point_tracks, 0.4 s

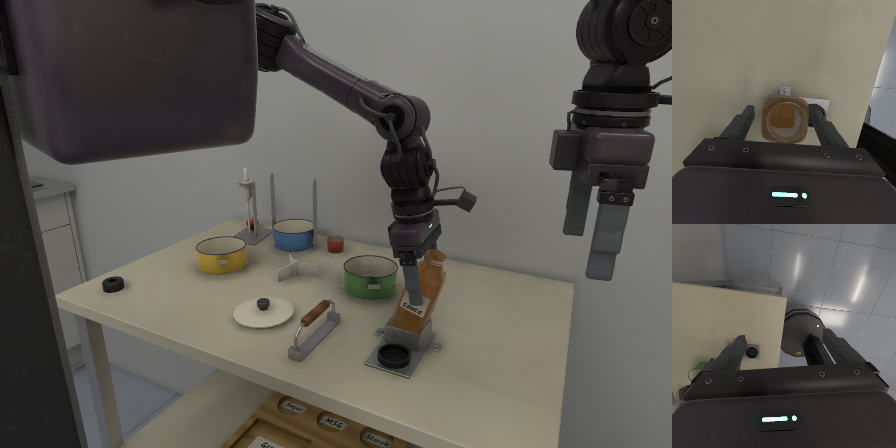R 258 20 476, 0 94 33, -27 32 -91, 110. L 152 104 789, 19 94 28, -48 34 -81, 84. Base. Camera 478, 0 -94 -33
0: (607.7, 124.3, 0.437)
1: (572.7, 222.3, 0.536)
2: (600.6, 267.7, 0.417)
10: (413.9, 217.8, 0.755)
11: (413.8, 298.3, 0.747)
12: (433.2, 271.2, 0.831)
base: (0.000, 0.000, 0.000)

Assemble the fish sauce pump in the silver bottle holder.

0: (607.3, 124.2, 0.437)
1: (572.4, 222.1, 0.536)
2: (600.3, 267.4, 0.418)
10: (413.8, 217.7, 0.756)
11: (417.0, 293.6, 0.760)
12: (430.4, 274.8, 0.819)
